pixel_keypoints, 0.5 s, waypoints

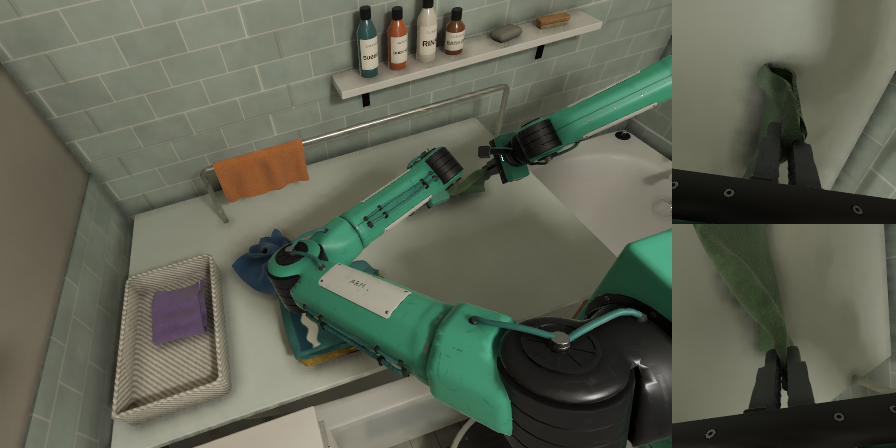R 406 -143 1028, -13 18 98, -25 -96 14, 7. L 225 -84 1007, 4 14 99, -36 -92 15, 8. Base. Camera 820, -13 -66 -74

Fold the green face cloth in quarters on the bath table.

R683432498658457499656447498 L602470496589478496593489497 B500500500
